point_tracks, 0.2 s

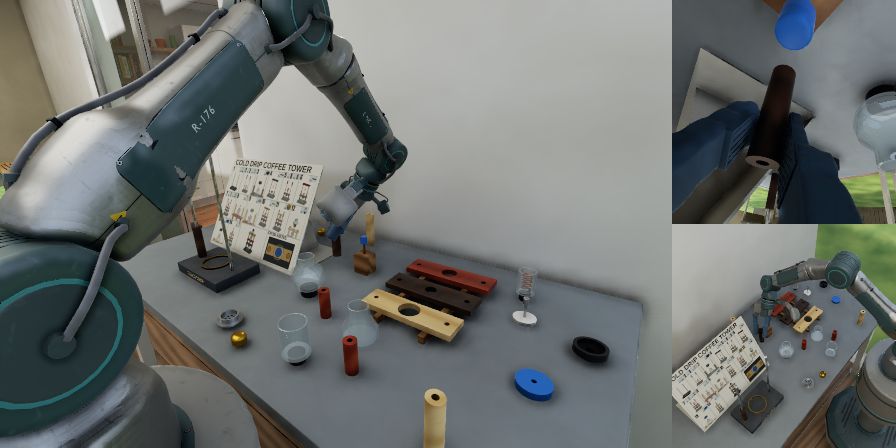R -8 24 869, -47 74 48, -36 34 -87, 22. Base. Camera 423, -7 -94 -34
0: (355.1, 195.7, 0.812)
1: (334.9, 229.6, 0.888)
2: (328.8, 235.6, 0.851)
base: (0.000, 0.000, 0.000)

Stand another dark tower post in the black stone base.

0: (355.2, 194.2, 0.810)
1: (334.1, 228.9, 0.882)
2: (329.4, 233.5, 0.854)
